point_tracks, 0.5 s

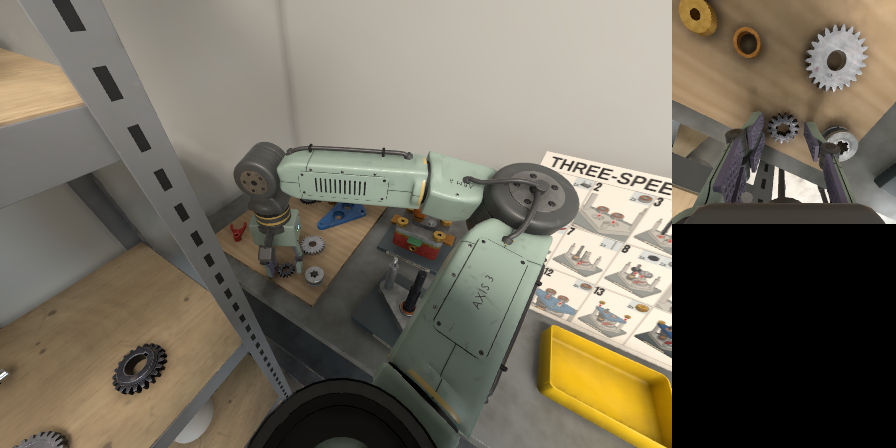R -115 93 562, 0 72 69, 100 3 -3, 49. Base. Head 3 44. Camera 492, 0 -72 -69
0: (275.3, 226.3, 0.479)
1: (269.1, 263.6, 0.563)
2: (299.5, 264.7, 0.561)
base: (0.000, 0.000, 0.000)
head: (0.054, 0.766)

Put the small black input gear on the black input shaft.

0: (275.4, 226.2, 0.478)
1: (273.5, 263.7, 0.562)
2: (295.1, 264.5, 0.561)
